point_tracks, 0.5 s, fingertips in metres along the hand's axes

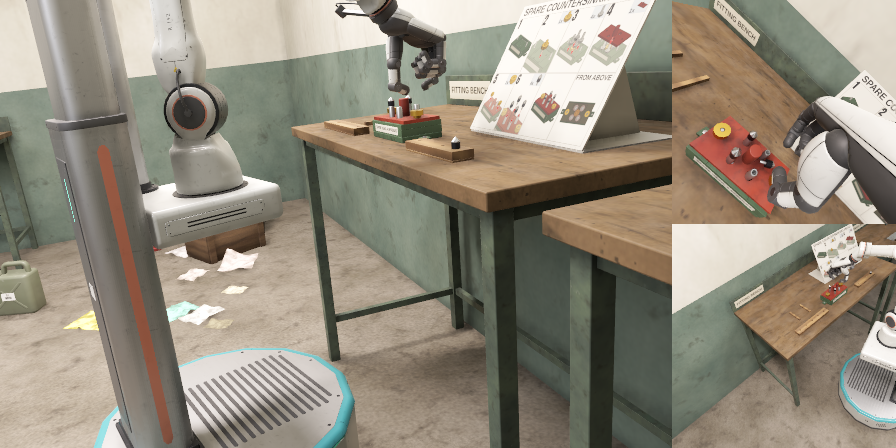R 190 -303 1311, 16 94 30, 86 -28 42, 23, tips 23 33 157, 24 91 157, 9 62 105, -14 57 94, -30 55 84. Base. Camera 1058, -11 -95 -28
0: (411.1, 37.7, 1.275)
1: (409.7, 93.4, 1.302)
2: (424.5, 90.1, 1.320)
3 thumb: (0.023, 0.033, 0.157)
4 index: (0.024, 0.091, 0.157)
5 middle: (0.009, 0.062, 0.105)
6 ring: (-0.014, 0.057, 0.094)
7 little: (-0.030, 0.055, 0.084)
base: (0.000, 0.000, 0.000)

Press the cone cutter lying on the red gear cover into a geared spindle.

0: (411.4, 42.4, 1.279)
1: (411.8, 97.4, 1.308)
2: (422.9, 94.9, 1.321)
3 thumb: (0.024, 0.042, 0.155)
4 index: (0.024, 0.090, 0.157)
5 middle: (0.008, 0.062, 0.106)
6 ring: (-0.015, 0.057, 0.093)
7 little: (-0.030, 0.055, 0.085)
